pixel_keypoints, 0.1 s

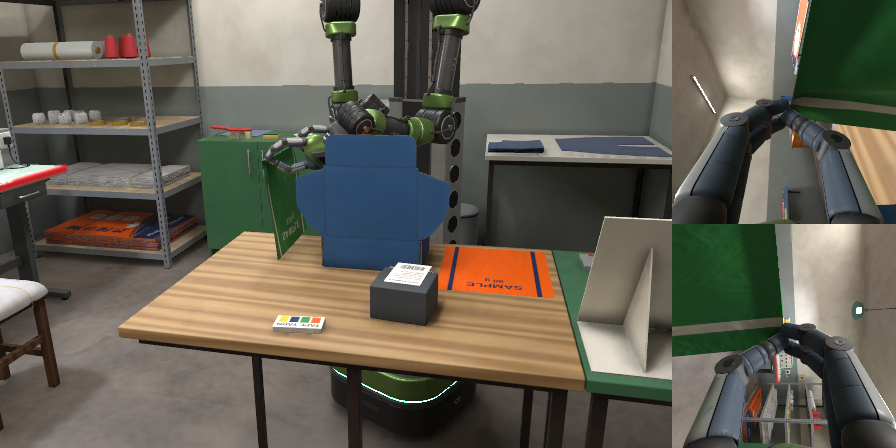R -107 -235 1673, -99 13 -9, -9 -95 -31, 0, tips 0 -3 143, 12 5 144, -12 6 145. L -164 -170 1468, -99 13 -9, 9 95 30, 0, tips 0 4 145, 12 -3 147, -12 -3 147. Base. Camera 1344, -2 -95 -30

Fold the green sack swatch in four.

R486386514446399514445389514t500506497i500496498m500495498 L462408515417423516416411516t500486493i500510495m500512494 B500500500
